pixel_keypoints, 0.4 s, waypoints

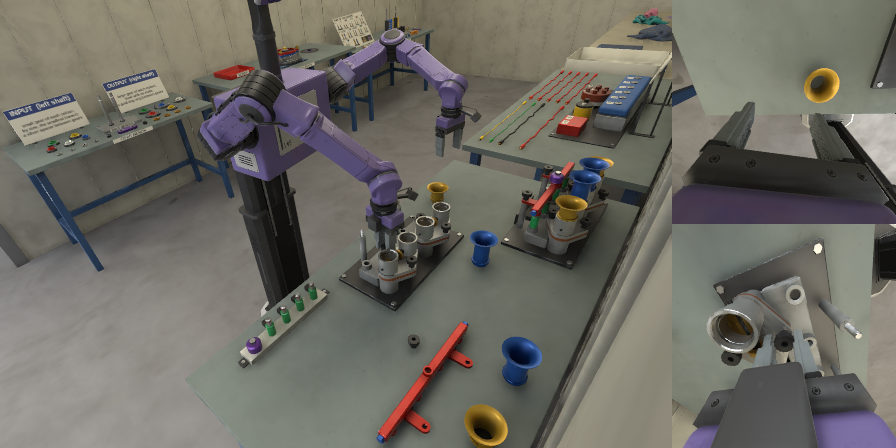R 136 60 1038, 11 80 59, -63 -41 66, 28. L 397 -266 1338, 10 80 59, -80 42 -44, 78. Base. Camera 781, -10 -80 -59

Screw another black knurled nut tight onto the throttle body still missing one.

R547472493557533489540519496 L613337500601393500619380500 B500500500
